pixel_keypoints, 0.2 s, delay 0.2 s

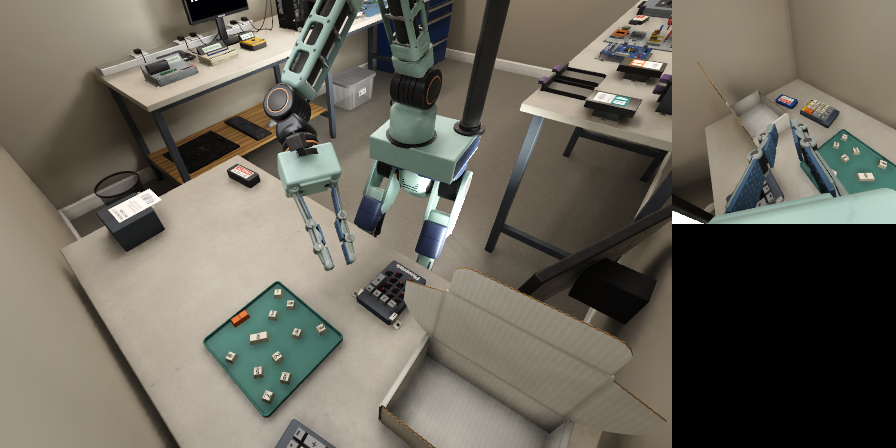R 1 48 548, 32 92 -25, -94 26 -24, 24. Base. Camera 642, -7 -71 -70

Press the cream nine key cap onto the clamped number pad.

R460523503476629527450631547 B500500500
